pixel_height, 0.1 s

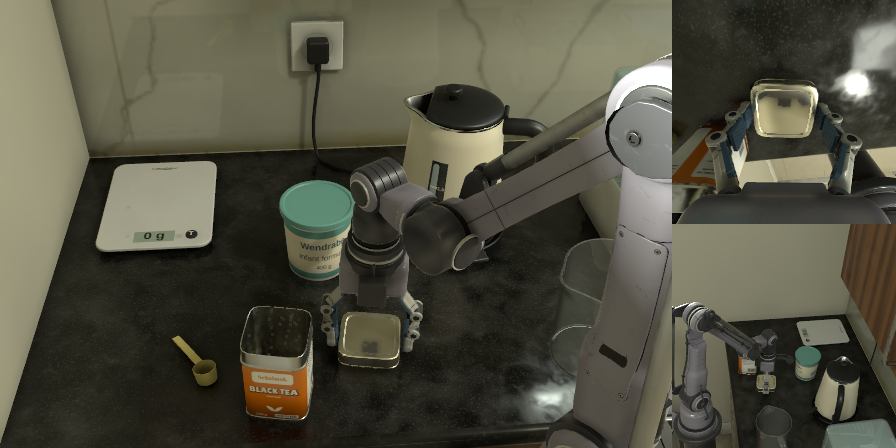R 50 685 612, 0 100 0, 100 0 -10, 81. Camera 714, 1 63 77, 100 -1 0

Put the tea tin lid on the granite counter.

R369342017500500500490
